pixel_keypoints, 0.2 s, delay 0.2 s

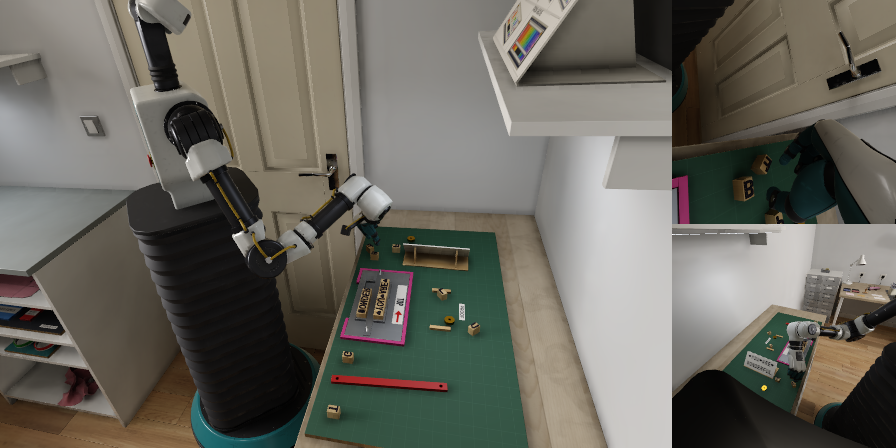R 113 46 1282, 38 68 62, -51 -41 76, 17, tips 15 25 124, 16 70 125, 7 44 74, -10 40 66, -21 39 60. Base. Camera 789, -9 -85 -52

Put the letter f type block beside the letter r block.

R523482497538525500534520494t500500500i500500500m500500500r500500499l500500500 B500526500
